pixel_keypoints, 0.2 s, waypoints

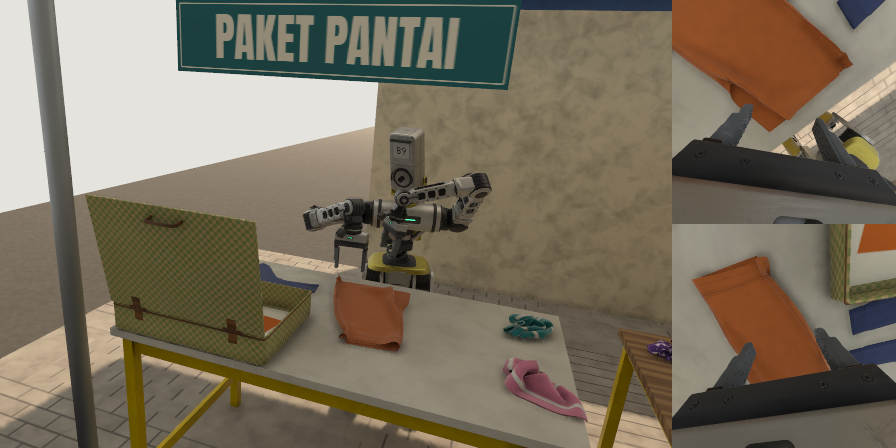R 48 147 1641, -7 98 21, -96 -12 25, 84. L 204 97 1843, -24 93 27, -35 -34 87, 84. Base. Camera 808, 6 -96 -28

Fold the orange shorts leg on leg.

R511505508525557514494550516 L569493485554529487571545483 B500500500
